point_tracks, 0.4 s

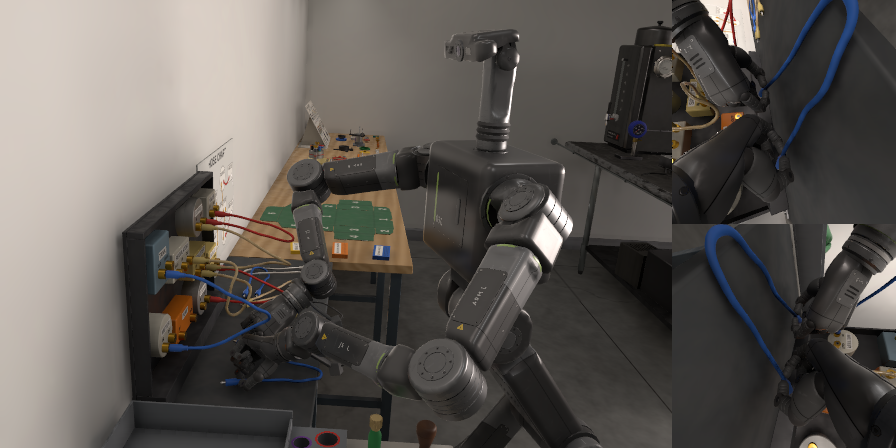R -199 276 1346, -71 57 40, -30 27 -92, 0, tips 17 36 106, 19 56 108, 7 45 62, -10 43 56, -22 41 51. L -201 323 1222, -70 71 -5, 35 29 -89, 0, tips 18 -37 106, 19 -56 107, 7 -43 69, -10 -40 61, -21 -40 55. Base. Camera 1513, 4 -95 -29
0: (281.9, 319.8, 1.298)
1: (247.2, 345.3, 1.355)
2: (243.3, 349.4, 1.337)
3: (0.017, 0.036, 0.106)
4: (0.019, 0.056, 0.108)
5: (0.007, 0.045, 0.062)
6: (-0.010, 0.043, 0.056)
7: (-0.022, 0.041, 0.051)
10: (277.3, 340.5, 1.227)
11: (236.1, 385.8, 1.213)
12: (234.1, 380.6, 1.231)
13: (0.018, -0.037, 0.106)
14: (0.019, -0.056, 0.107)
15: (0.007, -0.043, 0.069)
16: (-0.010, -0.040, 0.061)
17: (-0.021, -0.040, 0.055)
base: (0.000, 0.000, 0.000)

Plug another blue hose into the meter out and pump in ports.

0: (306.7, 317.9, 1.274)
1: (269.9, 343.4, 1.332)
2: (266.7, 348.0, 1.314)
3: (0.019, 0.044, 0.102)
4: (0.021, 0.048, 0.104)
7: (-0.021, 0.041, 0.052)
10: (303.4, 329.8, 1.174)
11: (259.5, 375.1, 1.167)
12: (257.9, 369.6, 1.185)
13: (0.019, -0.045, 0.101)
14: (0.021, -0.047, 0.103)
15: (0.007, -0.044, 0.064)
16: (-0.010, -0.041, 0.057)
17: (-0.021, -0.041, 0.052)
